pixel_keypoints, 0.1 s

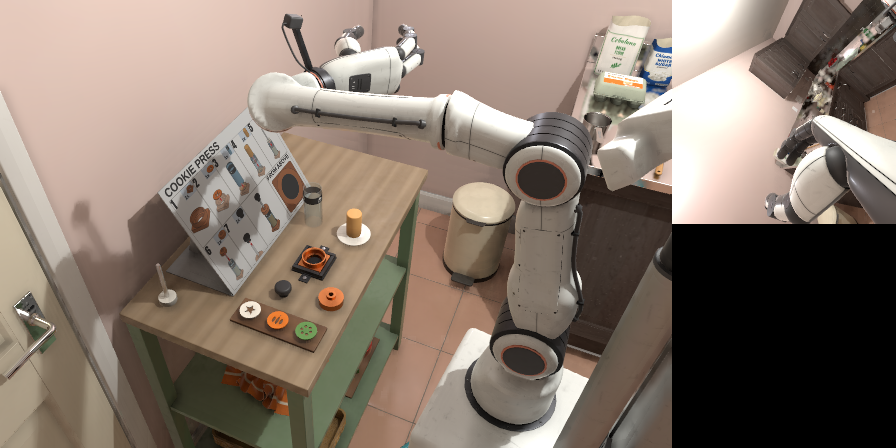R 82 -348 1085, 17 -63 76, 98 14 -10, 61, tips 22 25 177, 34 108 178, 9 107 178, -14 57 94, -30 55 85. Base. Camera 1057, 0 -73 -68

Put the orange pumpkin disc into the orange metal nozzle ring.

R519280476496237477537238486t500502500i500498500m500498500r500500500l500500500
